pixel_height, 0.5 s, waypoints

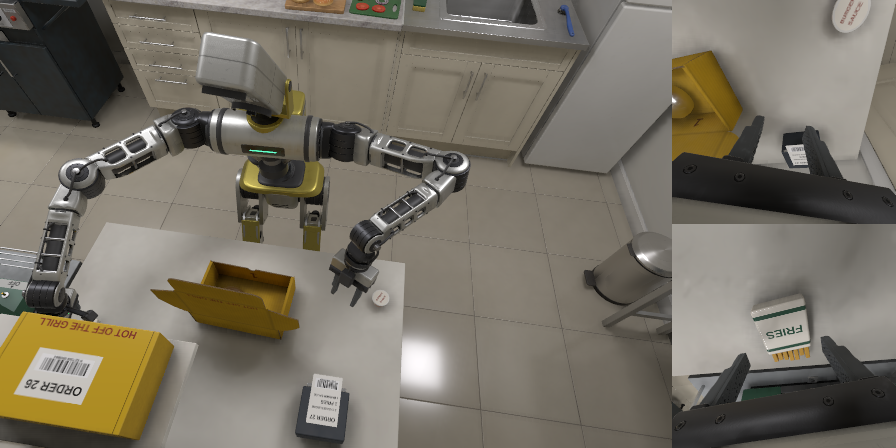R -687 1040 357, -26 97 -1, 3 0 -100, 91. L 55 937 408, -20 94 -28, 82 0 -57, 50. Base. Camera 1118, 3 83 56, 100 -4 0

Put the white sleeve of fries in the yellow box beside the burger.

R074332019500501500497 L343294181 B500500500
